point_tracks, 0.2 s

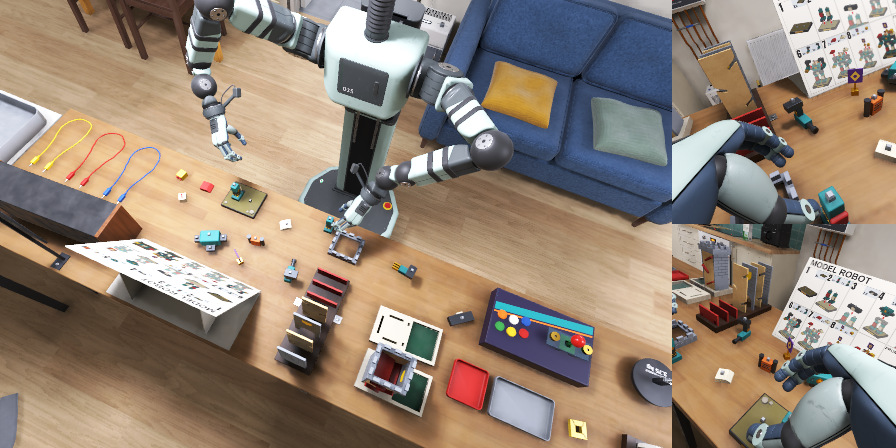R -292 -225 1156, 52 47 71, -19 88 -44, 45, tips 13 10 104, 20 68 105, 5 68 105, -8 34 55. L 8 -20 1168, -55 20 81, 33 -84 43, 45, tips 13 -10 104, 20 -68 105, 5 -68 105, -8 -34 56. Base. Camera 1154, 6 -45 -89
0: (209.4, 123.3, 1.071)
1: (242.5, 140.8, 1.170)
2: (236.0, 157.7, 1.142)
3: (0.013, 0.010, 0.104)
4: (0.020, 0.068, 0.105)
5: (0.005, 0.068, 0.105)
6: (-0.008, 0.034, 0.055)
10: (361.2, 207.6, 1.071)
11: (340.9, 207.9, 1.182)
12: (334.0, 225.4, 1.154)
13: (0.013, -0.010, 0.104)
14: (0.020, -0.068, 0.105)
15: (0.005, -0.068, 0.105)
16: (-0.008, -0.034, 0.056)
base: (0.000, 0.000, 0.000)

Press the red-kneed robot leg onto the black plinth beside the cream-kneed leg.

0: (209.7, 123.5, 1.072)
1: (242.9, 140.8, 1.171)
2: (236.6, 157.8, 1.143)
5: (0.005, 0.067, 0.105)
10: (360.9, 207.6, 1.083)
11: (341.8, 208.1, 1.196)
12: (334.5, 225.4, 1.168)
16: (-0.008, -0.034, 0.055)
